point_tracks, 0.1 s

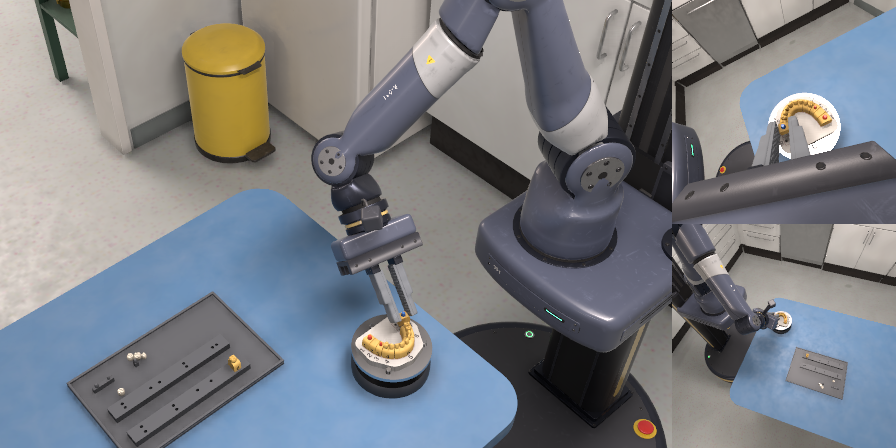R 89 118 1243, 36 93 4, -87 35 -34, 15. Base. Camera 1061, 0 -70 -72
0: (369.0, 227.5, 1.238)
1: (410.9, 304.6, 1.249)
2: (389.2, 314.3, 1.237)
base: (0.000, 0.000, 0.000)

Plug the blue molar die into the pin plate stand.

0: (369.5, 229.8, 1.241)
1: (409.6, 307.4, 1.251)
2: (391.3, 315.6, 1.241)
